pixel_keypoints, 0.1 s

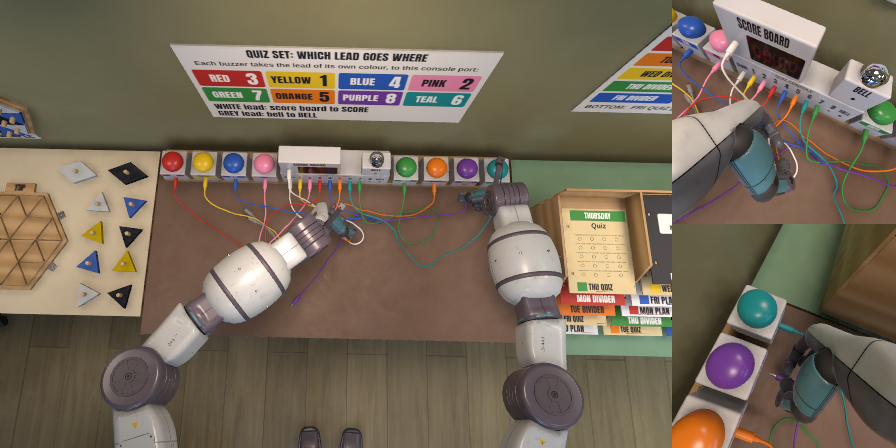R 391 -73 1240, -55 -6 83, 81 19 55, 0, tips 24 45 132, 28 68 136, 9 56 78. L 33 4 1167, 66 24 72, 52 54 -66, 10, tips 24 -36 133, 26 -80 135, 9 -55 93. Base. Camera 1236, 1 -22 -98

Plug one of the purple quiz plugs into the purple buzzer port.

R661465500624463499629465500t503519490i503481487m500500500 L481484500513506498507494502t500501500i500500501m500500500 B500500500
